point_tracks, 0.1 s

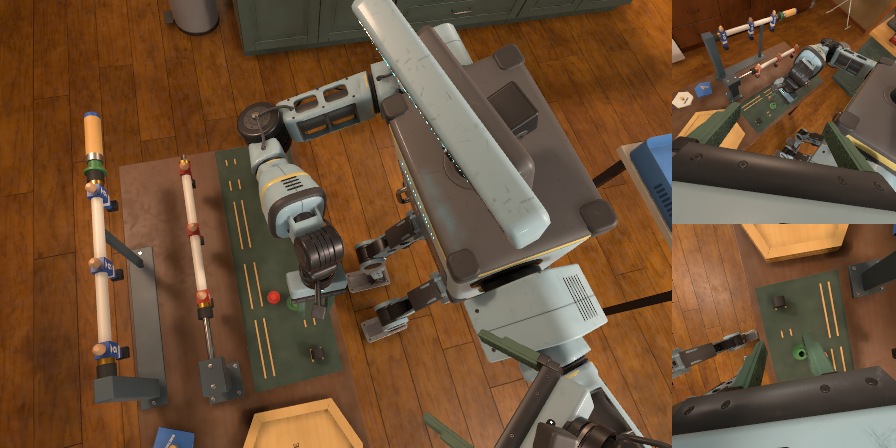R -45 181 902, -7 66 75, -96 16 -24, 47. L 152 187 501, -61 -25 75, 62 -74 26, 110. Base. Camera 1075, 9 -36 -93
0: (315.9, 275.5, 0.813)
1: (328.9, 304.0, 0.910)
2: (298.6, 310.6, 0.894)
10: (565.3, 444.1, 0.411)
11: (490.9, 335.5, 0.518)
12: (431.8, 426.4, 0.484)
base: (0.000, 0.000, 0.000)

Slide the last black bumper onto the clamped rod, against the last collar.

0: (318.9, 295.4, 0.842)
1: (331.7, 321.2, 0.938)
2: (302.3, 328.0, 0.923)
10: (565.3, 444.0, 0.411)
11: (490.9, 335.3, 0.518)
12: (431.7, 426.2, 0.484)
